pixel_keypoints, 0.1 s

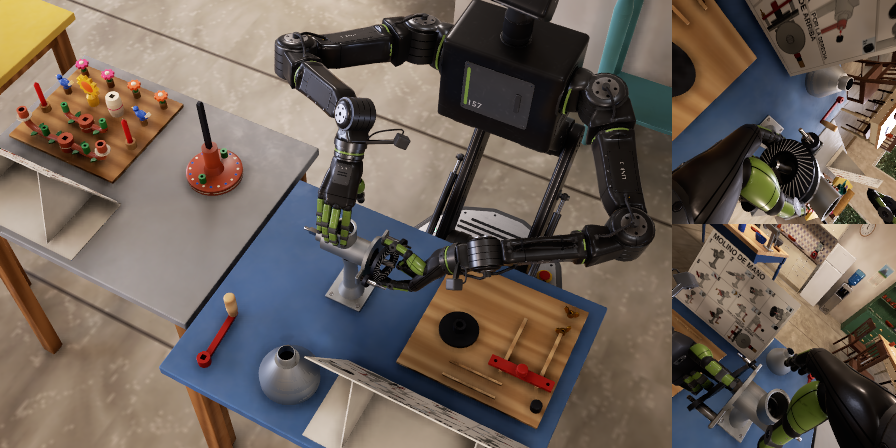R 30 -9 1773, 9 62 78, -36 75 -56, 96, tips 15 -12 123, 21 106 124, 4 106 125, -13 107 122, -28 104 102. L 98 77 1826, -89 -37 25, 16 -78 -61, 79, tips 13 0 125, 24 -101 126, 6 -87 125, -10 -43 56, -22 -42 51. Base. Camera 2475, -3 -60 -80

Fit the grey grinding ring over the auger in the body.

R508434500522461500502524500t500500500i500500500r500500500 L593583502545528505538572500t503471499i499512503m500505499r500500500l501501501 B500500500
